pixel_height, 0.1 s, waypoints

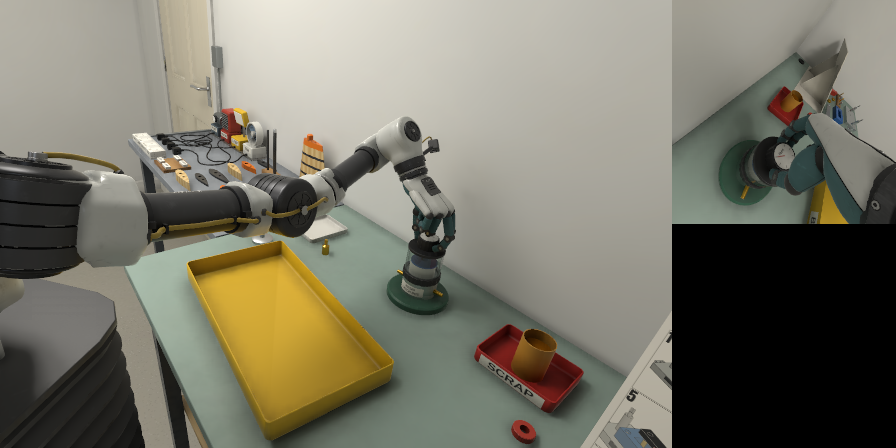R 230 402 722, 1 100 0, 67 0 -74, 37, tips 16 21 124, 24 72 125, 6 73 126, -10 42 56, -22 42 51. Base. Camera 552, 4 47 88, 100 -8 0

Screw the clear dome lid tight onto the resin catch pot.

R428239149500496500486t500504499i499498499m500497499r500500500l501499501 B500500500
